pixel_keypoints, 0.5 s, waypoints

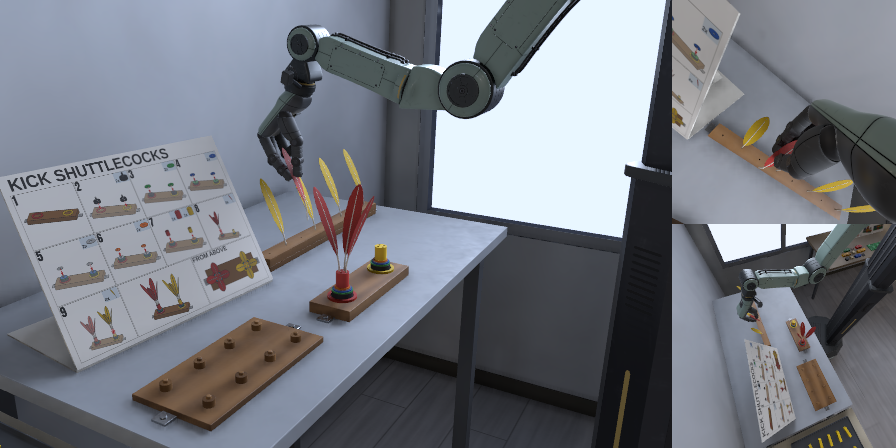R -91 -112 1398, 31 94 12, -81 20 55, 0, tips 19 46 148, 31 63 150, 8 67 150, -13 49 76. Base. Camera 1344, 1 -95 -31

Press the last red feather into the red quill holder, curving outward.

R431344368460430391447438384t501503500i500499500m500499499r500500499 B500500500
